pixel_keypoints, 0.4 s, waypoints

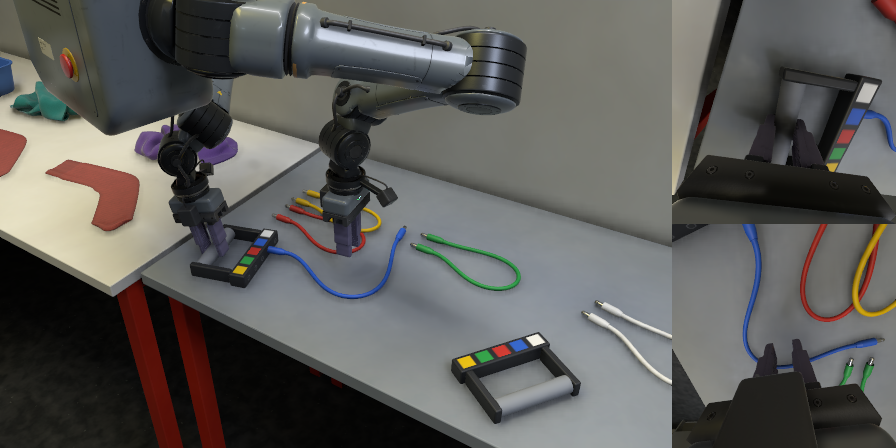R 23 38 1250, 4 83 55, 45 -51 73, 25. L -240 47 1335, 23 85 48, 92 -2 -40, 27. Base. Camera 1589, -4 -83 -55

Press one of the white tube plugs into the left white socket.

R592467458583561461595542460 L358456500382534504374534496 B500500500
